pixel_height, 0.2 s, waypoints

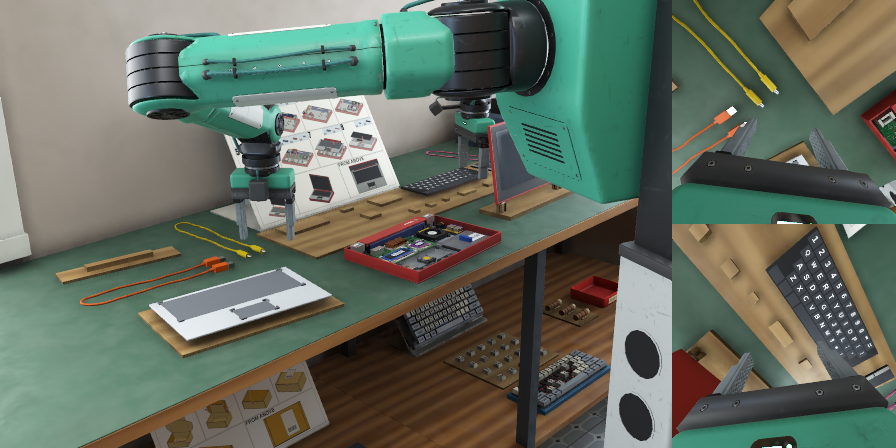R 298 515 1800, -1 100 1, -29 -1 96, 94. L -147 520 1420, 1 100 1, 99 -1 -15, 79. Base. Camera 582, -1 34 94, 100 3 0

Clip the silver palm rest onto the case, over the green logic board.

R475165057500492499500 L239238058500485500500 B500500500
